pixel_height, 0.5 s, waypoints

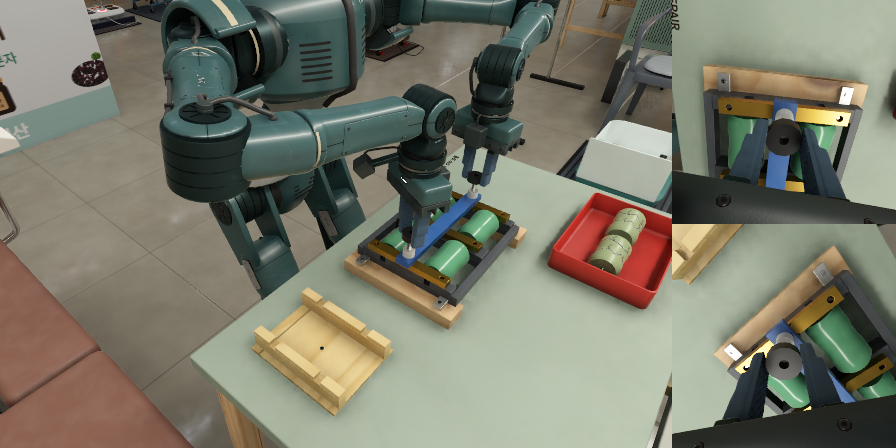R 119 476 573, 0 100 0, -36 0 93, 31. L 265 476 745, 0 100 0, 68 0 -73, 30. Base. Camera 600, 0 62 78, 100 1 0

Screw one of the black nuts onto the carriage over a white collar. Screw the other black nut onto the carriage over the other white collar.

R410238110500501500493 L474180110500500500495 B499500500
